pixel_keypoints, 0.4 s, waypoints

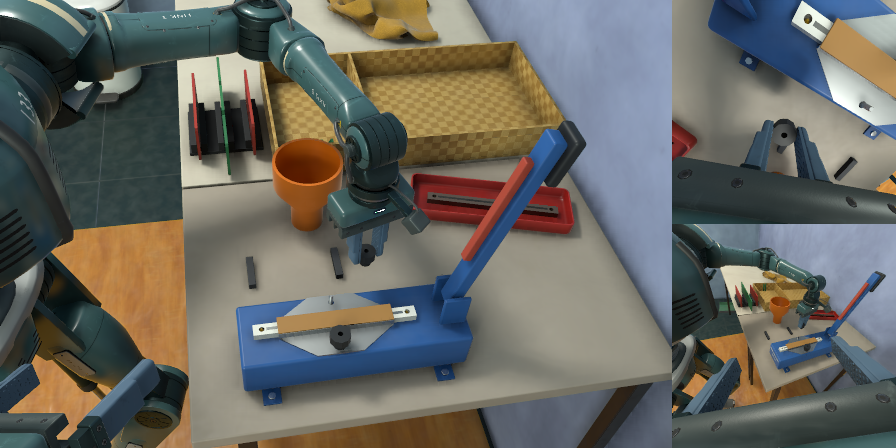R -201 123 539, 30 -37 88, 93 -10 -36, 110. L 44 39 1001, -3 68 73, -89 31 -32, 27. Base. Camera 847, 4 -68 -74

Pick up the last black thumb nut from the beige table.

R135877500 L504481430491582434510559439 B500500500
